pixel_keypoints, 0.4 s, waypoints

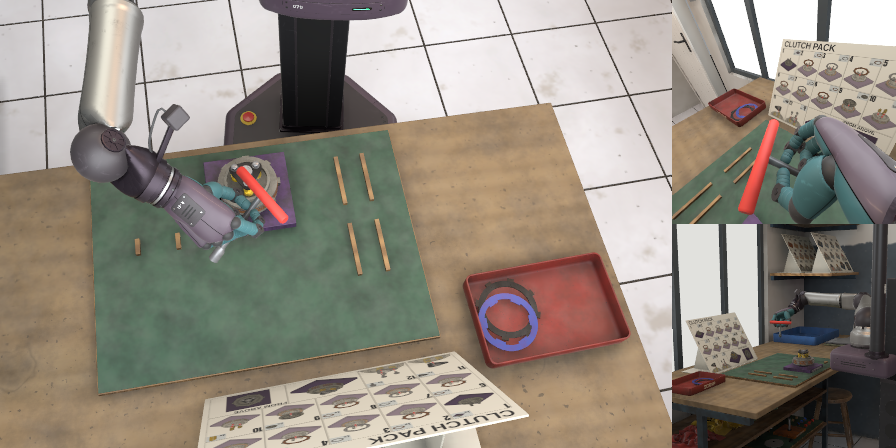R -121 -18 1014, 54 -1 84, 55 76 -34, 0, tips 17 35 106, 19 54 108, 6 45 62, -10 43 56, -22 42 51. Base. Camera 1949, 4 -42 -90

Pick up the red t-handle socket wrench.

R335420550413419504415441501t501504498i501495496m500499501r500500500l501499500 B500500500
